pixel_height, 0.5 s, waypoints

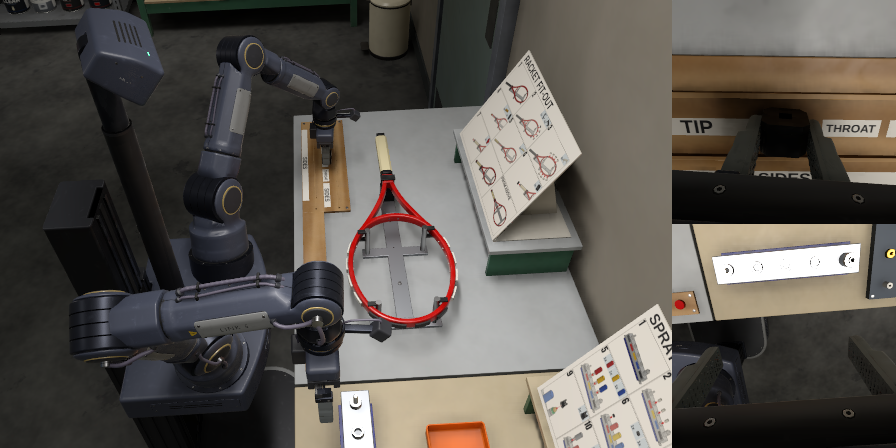R -43 885 513, 0 100 0, 5 0 -100, 110. L -63 1209 1459, -1 100 0, -2 0 -100, 37. Base. Camera 1231, -2 72 70, 100 3 0

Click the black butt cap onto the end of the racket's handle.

R323380345500500500500 L329143061500476500490 B500500500
